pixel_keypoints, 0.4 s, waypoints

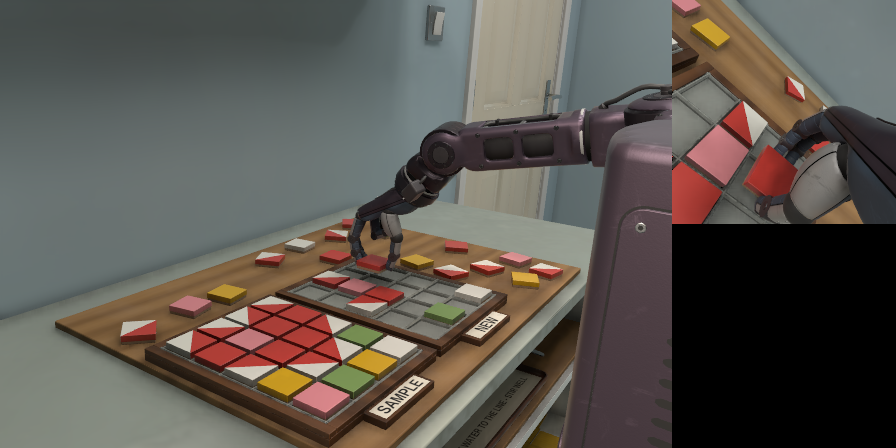R 58 52 932, -4 96 28, -81 -19 55, 35, tips 13 14 104, 20 62 105, 6 62 105, -9 36 47, -18 35 43. Base. Camera 360, 4 -96 -27

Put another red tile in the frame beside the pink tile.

R542453506549574510526565502t500501500i500500500m500499500r500500500l501499501 B500500500
